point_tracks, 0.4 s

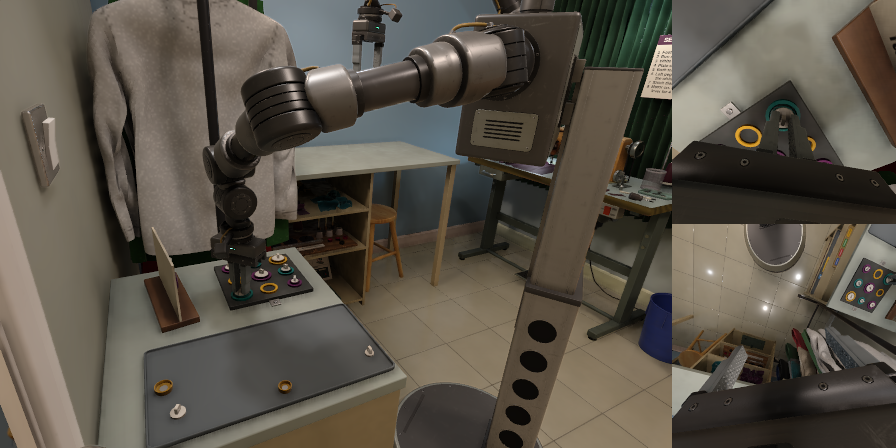R 87 -430 1087, -3 92 38, -52 31 -80, 110. L -213 141 874, -4 92 38, -94 -17 31, 14. Base. Camera 504, 3 -92 -38
0: (368.9, 21.2, 1.041)
1: (376.2, 69.4, 1.139)
2: (355.0, 69.3, 1.035)
10: (236.8, 237.3, 0.828)
11: (233.6, 284.2, 0.879)
12: (246.6, 287.4, 0.868)
base: (0.000, 0.000, 0.000)

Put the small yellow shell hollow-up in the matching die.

0: (369.2, 21.2, 1.042)
1: (376.4, 69.4, 1.139)
2: (355.3, 69.3, 1.036)
10: (237.3, 231.0, 0.817)
11: (230.2, 277.9, 0.871)
12: (251.3, 283.0, 0.855)
